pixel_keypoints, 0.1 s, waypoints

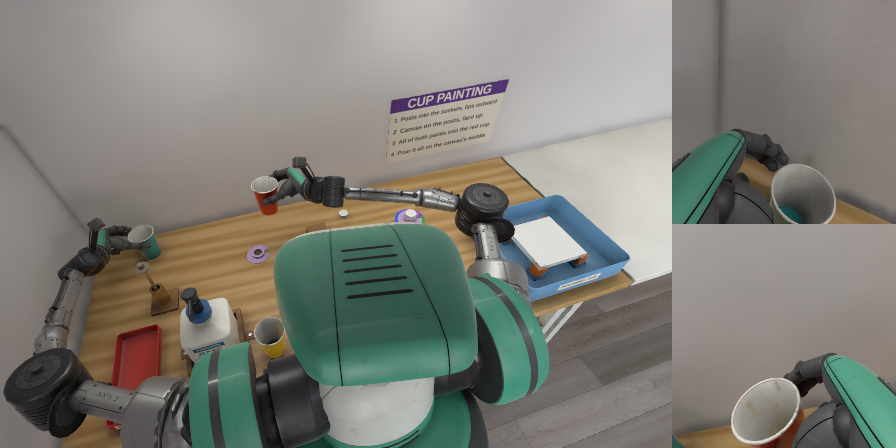R -183 -85 963, -85 38 36, -3 -73 68, 53, tips 15 11 124, 23 80 125, 6 79 125, -10 43 55, -22 42 51. L -578 42 1032, 46 -1 89, 81 41 -42, 78, tips 15 0 125, 23 -93 125, 6 -94 126, -10 -40 66, -22 -39 60. Base. Camera 848, -3 -69 -72

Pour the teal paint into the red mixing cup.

R468423500431462506433441495t501509499i499496500m500496499r500500500l500500500 L268526531318531530300513525t500500500i500500500m499500500r500500499l500500499 B501500500
